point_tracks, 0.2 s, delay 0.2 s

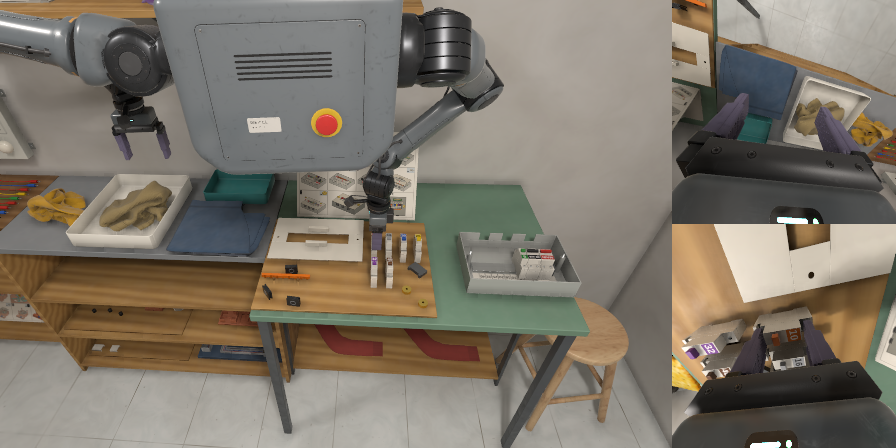R 127 48 1275, 3 77 64, 8 -64 76, 53. L -508 -191 1101, 3 77 64, -100 3 0, 94. Base. Camera 926, -3 -77 -64
0: (377.2, 208.0, 1.198)
1: (375.6, 246.4, 1.247)
2: (375.8, 230.8, 1.303)
10: (131.2, 110.3, 1.024)
11: (125.4, 153.0, 1.101)
12: (167.7, 151.5, 1.101)
base: (0.000, 0.000, 0.000)

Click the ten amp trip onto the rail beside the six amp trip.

0: (377.4, 205.8, 1.193)
1: (375.7, 242.4, 1.249)
2: (375.9, 230.8, 1.290)
